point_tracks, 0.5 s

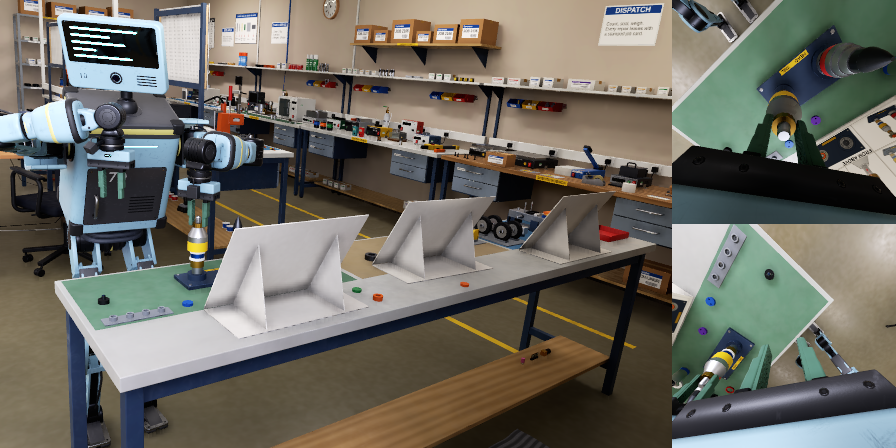R -610 -83 1500, -8 97 25, -100 -8 -2, 36. L -402 -7 1608, -9 96 25, 97 14 -20, 31. Base. Camera 1438, 9 -96 -25
0: (110.3, 148.5, 1.470)
1: (121.7, 193.3, 1.500)
2: (100.9, 191.7, 1.499)
10: (198.3, 180.3, 1.578)
11: (205.4, 221.9, 1.603)
12: (189.4, 219.5, 1.613)
base: (0.000, 0.000, 0.000)

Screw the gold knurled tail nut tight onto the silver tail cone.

0: (110.4, 148.6, 1.470)
1: (121.7, 193.4, 1.500)
2: (101.1, 191.8, 1.499)
10: (198.5, 180.4, 1.577)
11: (207.4, 222.2, 1.602)
12: (187.8, 219.3, 1.614)
